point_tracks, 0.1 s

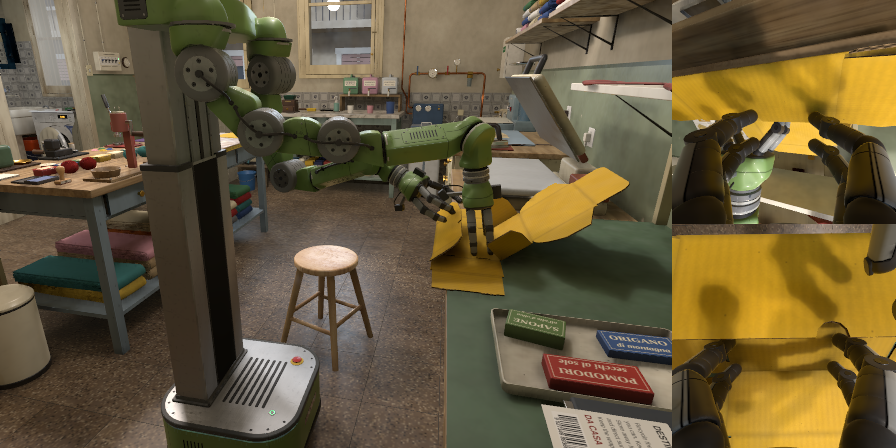R 354 39 1038, 16 94 29, 24 -32 91, 107, tips 18 -61 146, 18 61 146, -18 60 147, -18 -61 147. L 301 -40 1120, 77 55 -33, 54 -28 79, 56, tips 18 34 145, 18 -38 147, -18 -38 147, -18 38 147. Base. Camera 1218, 0 -94 -33
0: (476.2, 191.9, 1.003)
1: (481.2, 248.9, 0.980)
2: (477.7, 230.3, 1.096)
3: (0.018, -0.061, 0.146)
4: (0.018, 0.061, 0.146)
5: (-0.018, 0.060, 0.147)
6: (-0.018, -0.061, 0.147)
10: (411.4, 184.1, 1.159)
11: (453.5, 204.3, 1.149)
12: (444.1, 211.6, 1.090)
13: (0.018, 0.034, 0.145)
14: (0.018, -0.038, 0.147)
15: (-0.018, -0.038, 0.147)
16: (-0.018, 0.038, 0.147)
base: (0.000, 0.000, 0.000)

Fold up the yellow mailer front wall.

0: (474.7, 199.1, 1.009)
1: (479.4, 254.7, 0.992)
2: (475.9, 237.9, 1.095)
3: (0.018, -0.057, 0.148)
4: (0.018, 0.057, 0.148)
5: (-0.018, 0.060, 0.146)
6: (-0.018, -0.061, 0.146)
10: (407.5, 183.3, 1.155)
11: (449.9, 203.2, 1.151)
12: (440.5, 210.9, 1.085)
13: (0.018, 0.040, 0.147)
14: (0.018, -0.037, 0.147)
15: (-0.018, -0.037, 0.147)
